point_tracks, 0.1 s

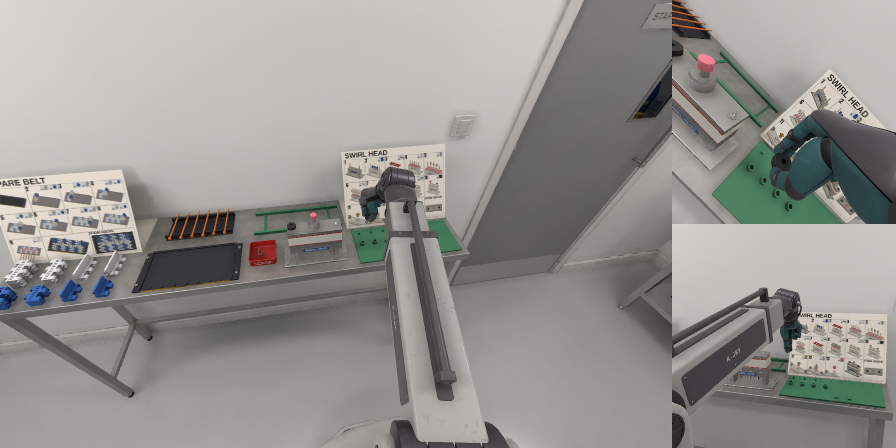R 106 -29 915, 1 73 68, -33 -64 69, 19, tips 14 29 122, 24 61 123, 6 65 122, -8 29 64, -17 31 57. Base. Head -12 43. Camera 786, 0 -73 -68
0: (370.2, 184.0, 0.833)
1: (369.7, 218.1, 0.902)
2: (364.9, 210.6, 0.929)
3: (0.014, 0.029, 0.122)
4: (0.024, 0.061, 0.123)
5: (0.006, 0.065, 0.122)
6: (-0.008, 0.029, 0.064)
7: (-0.017, 0.031, 0.057)
base: (0.000, 0.000, 0.000)
head: (-0.210, 0.750)

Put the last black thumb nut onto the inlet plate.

0: (352.4, 179.9, 0.824)
1: (352.1, 213.2, 0.898)
2: (349.3, 208.5, 0.914)
3: (0.017, 0.049, 0.114)
4: (0.022, 0.052, 0.121)
5: (0.006, 0.056, 0.119)
6: (-0.008, 0.029, 0.062)
